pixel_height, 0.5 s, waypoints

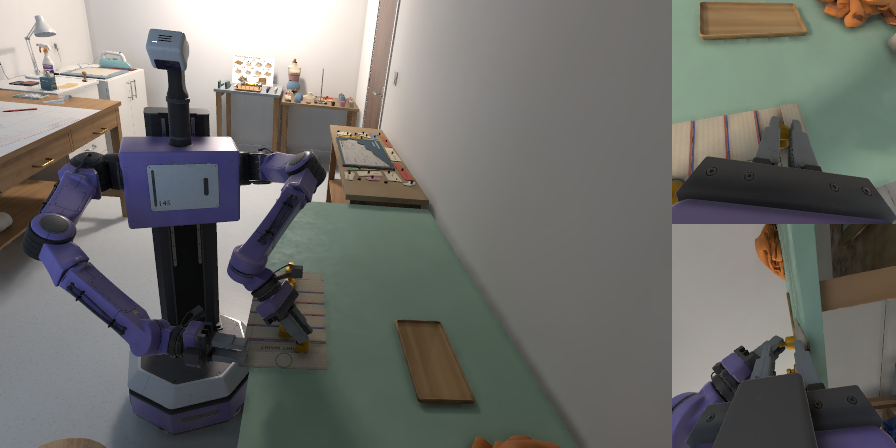R -141 681 680, 100 0 -9, 0 100 0, 30. L -6 656 722, 67 71 -22, -31 0 -95, 16. Base. Camera 715, 5 45 89, 99 -11 0

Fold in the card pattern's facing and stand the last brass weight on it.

R240350033500500500501 L284345052500500500484 B500500500
